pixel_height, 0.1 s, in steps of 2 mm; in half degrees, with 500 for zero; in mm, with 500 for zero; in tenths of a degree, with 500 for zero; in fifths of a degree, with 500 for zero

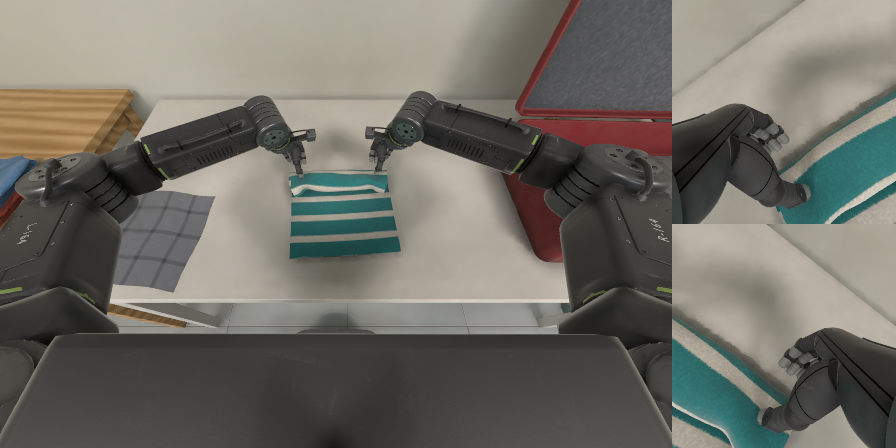R 107 477 458, -16 96 -21, -4 20 98, 49, tips 12 9 105, 18 70 105, 4 70 105, -10 70 102, -23 72 92. L -93 477 449, 18 96 -19, 4 -20 -98, 48, tips 13 -9 104, 17 -70 105, 4 -70 105, -10 -70 102, -23 -72 92. Base. Head 0 60. Camera 1285, 0 87 50, 100 0 0

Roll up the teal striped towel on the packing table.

R373167397498499500501t500499500i500500500m500500500r500500500l500500500 L301170397498500500501t500500500i501499500m500500500r500500500l500500500 E500500
